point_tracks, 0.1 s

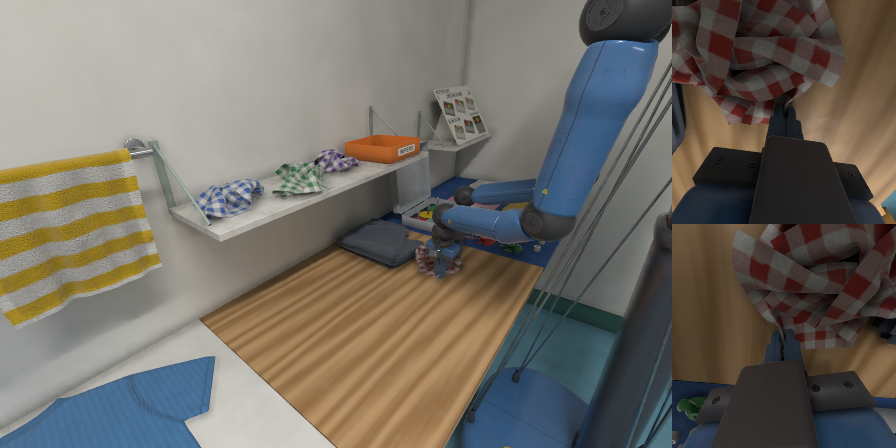R 452 113 1182, 0 94 35, -92 -14 36, 7. L 356 168 1074, 10 87 48, 69 29 -67, 5. Base. Camera 1408, -6 -91 -41
0: (460.1, 223.1, 1.139)
1: (459.5, 253.7, 1.177)
2: (451.8, 252.4, 1.187)
10: (441.8, 242.5, 1.016)
11: (442.8, 273.6, 1.066)
12: (436.1, 270.7, 1.083)
base: (0.000, 0.000, 0.000)

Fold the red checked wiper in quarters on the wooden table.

0: (458.6, 223.8, 1.144)
1: (458.2, 254.3, 1.180)
2: (450.5, 253.1, 1.190)
10: (440.4, 242.8, 1.020)
11: (442.0, 273.8, 1.069)
12: (434.9, 270.8, 1.087)
